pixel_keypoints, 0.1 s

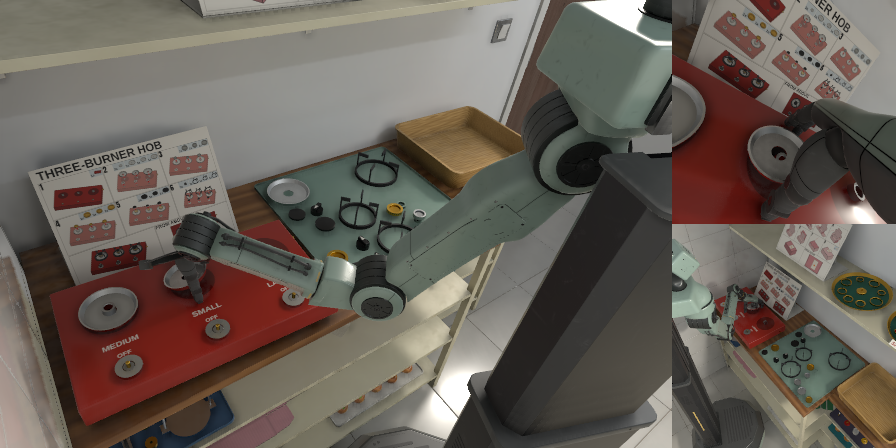R -329 121 1073, -9 75 65, -35 -64 69, 115, tips 13 -3 149, 33 136 145, 9 130 149, -13 52 67. Base. Camera 909, 9 -75 -65

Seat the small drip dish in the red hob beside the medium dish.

R349520499360610499352546499t501496500i500508496m500511498r500500500 B500500500
